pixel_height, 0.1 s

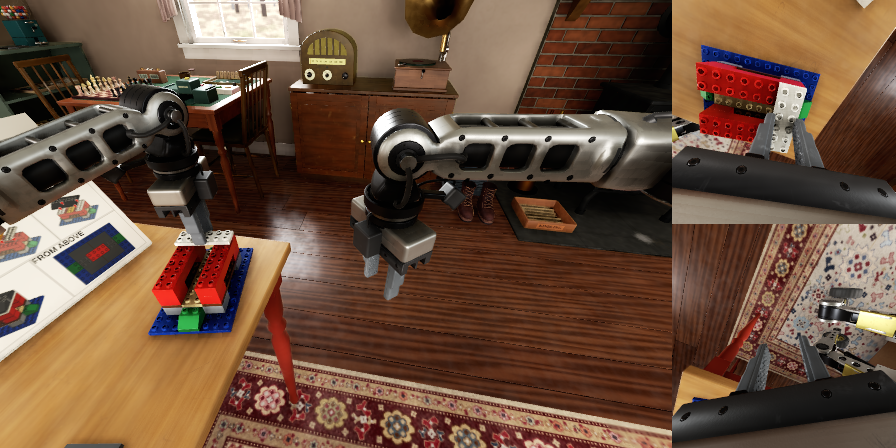R 67 321 276, 0 100 0, 51 0 -86, 38. L -240 317 383, 0 100 0, -5 0 100, 25. Base. Camera 409, 0 62 79, 100 0 0

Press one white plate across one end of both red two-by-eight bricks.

R380278089 L203231091500500500491
